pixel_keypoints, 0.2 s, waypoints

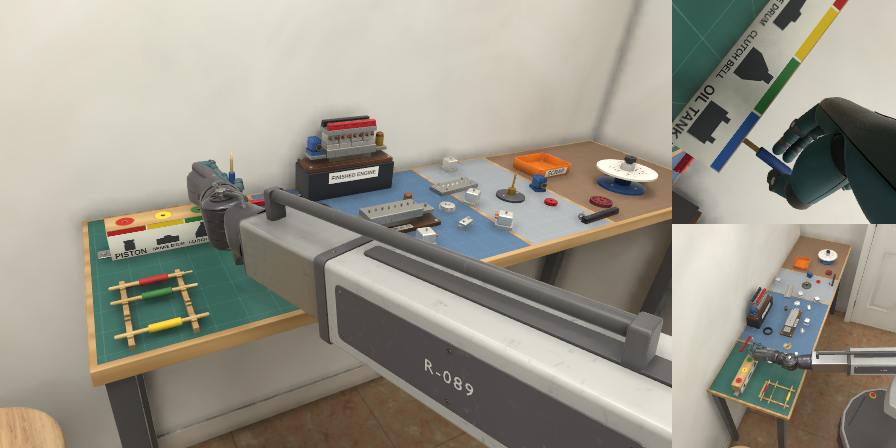R -202 -79 885, 30 -36 88, -95 -14 26, 16, tips 14 32 121, 23 63 122, 6 63 123, -8 28 65, -17 31 56. Base. Camera 475, 4 -87 -48

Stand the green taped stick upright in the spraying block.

R357468498403439498383435499t500499500i501502501m500502500r499502507l500500505 B500500500
